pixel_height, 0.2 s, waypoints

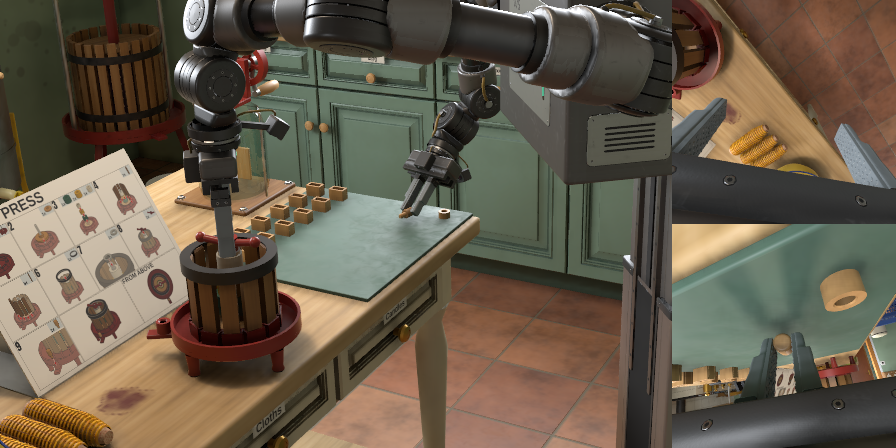R 104 882 2158, -52 67 -53, 72 0 -69, 17. L -184 585 1389, 0 100 0, 12 0 -99, 110. Base. Camera 916, -2 39 92, 100 6 0

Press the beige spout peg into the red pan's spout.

R407195065503492498484 L225229331 B500500500
